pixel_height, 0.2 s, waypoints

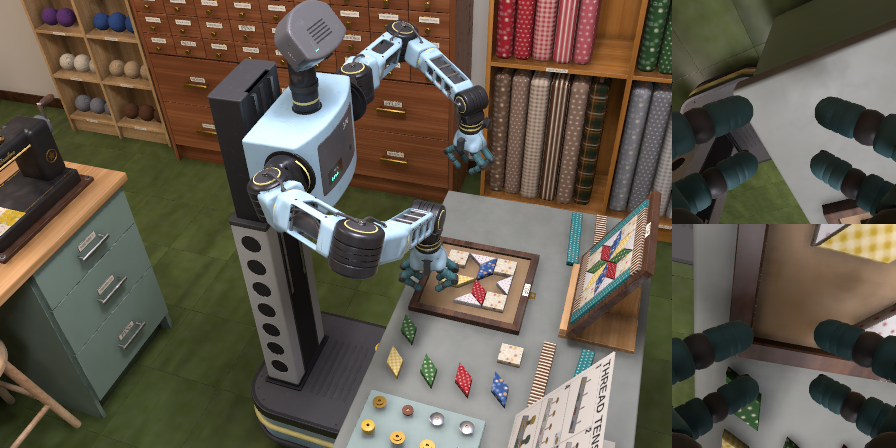R 107 1198 1161, 1 100 1, 99 -1 -16, 30, tips 19 -23 109, 19 23 110, -19 23 109, -19 -23 109. L 259 1165 1572, 0 100 0, 71 0 -71, 30, tips 19 23 109, 19 -23 109, -19 -23 109, -19 24 110. Base. Camera 1250, -6 64 76, 100 10 0

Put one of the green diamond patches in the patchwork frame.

R413303052500482502501t500500500i500500500m500500500r500500500 L468169085500500499501t500500500i500500500m500500500r500500500 B501500500
